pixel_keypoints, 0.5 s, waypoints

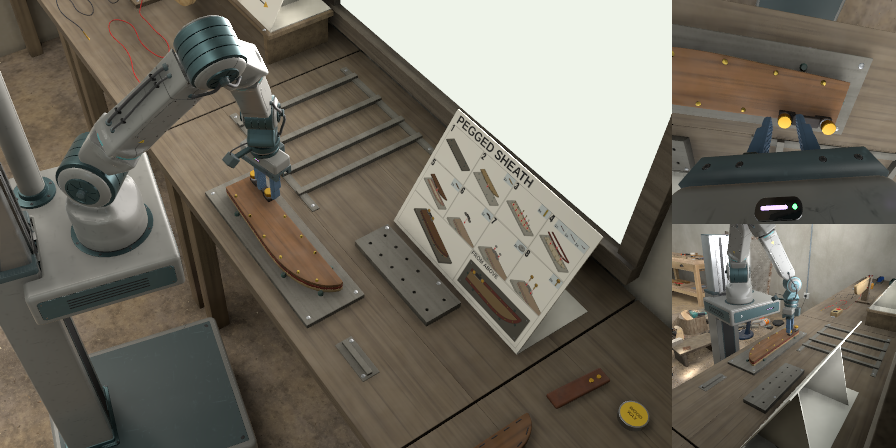R -151 -80 1830, 1 66 75, -73 -51 46, 33. Base. Camera 2190, -1 -66 -75

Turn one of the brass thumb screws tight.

R428389501434450505429444497 B500500500
